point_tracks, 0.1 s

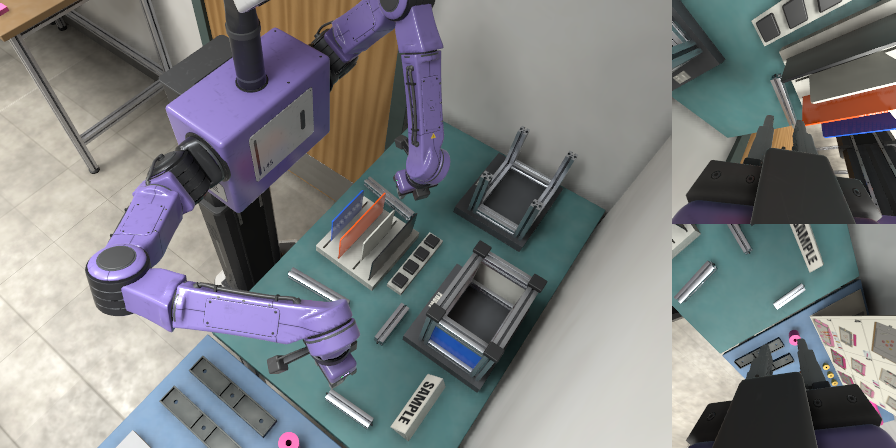R -12 263 948, -1 54 84, 54 71 -45, 38. L 182 -83 1316, -6 22 97, -96 26 -12, 30. Base. Camera 1239, 1 -54 -84
0: (328.1, 346.3, 0.847)
1: (320.1, 355.5, 0.961)
2: (337.0, 382.3, 0.935)
10: (417.9, 175.1, 1.199)
11: (398.2, 192.3, 1.313)
12: (416.8, 187.2, 1.319)
base: (0.000, 0.000, 0.000)

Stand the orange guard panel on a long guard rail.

0: (328.0, 346.1, 0.847)
1: (320.1, 355.4, 0.961)
2: (337.0, 382.2, 0.935)
10: (383.0, 179.4, 1.198)
11: (373.3, 194.5, 1.317)
12: (392.4, 199.9, 1.308)
